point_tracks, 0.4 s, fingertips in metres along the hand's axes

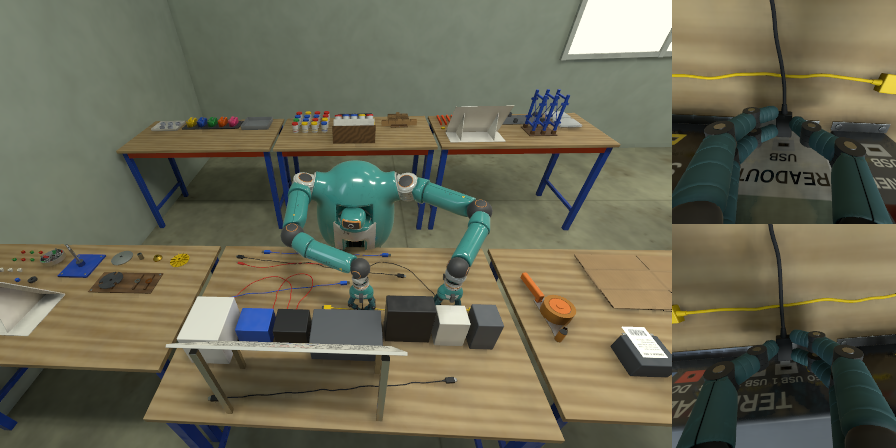R 104 339 1254, 9 79 61, 99 -2 -11, 12, tips 0 -14 144, 12 14 146, -12 15 146. L 420 340 1233, 0 81 59, 100 5 -7, 11, tips 0 14 144, 12 -14 146, -12 -14 146. Base. Camera 1966, -4 -78 -63
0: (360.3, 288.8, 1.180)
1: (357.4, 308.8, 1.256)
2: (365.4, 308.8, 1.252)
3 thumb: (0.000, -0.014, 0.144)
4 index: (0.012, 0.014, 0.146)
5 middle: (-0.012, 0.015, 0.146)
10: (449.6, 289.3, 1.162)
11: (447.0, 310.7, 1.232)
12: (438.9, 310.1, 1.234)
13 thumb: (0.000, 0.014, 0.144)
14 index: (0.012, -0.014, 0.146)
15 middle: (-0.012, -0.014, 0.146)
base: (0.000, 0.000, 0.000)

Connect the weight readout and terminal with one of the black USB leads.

0: (360.3, 290.2, 1.176)
1: (358.9, 310.0, 1.251)
2: (364.0, 310.1, 1.249)
3 thumb: (0.000, 0.008, 0.133)
4 index: (0.012, -0.007, 0.137)
5 middle: (-0.012, -0.006, 0.137)
10: (450.0, 291.2, 1.156)
11: (445.8, 312.3, 1.227)
12: (440.6, 312.0, 1.228)
13 thumb: (0.000, -0.015, 0.128)
14 index: (0.012, 0.014, 0.131)
15 middle: (-0.012, 0.011, 0.134)
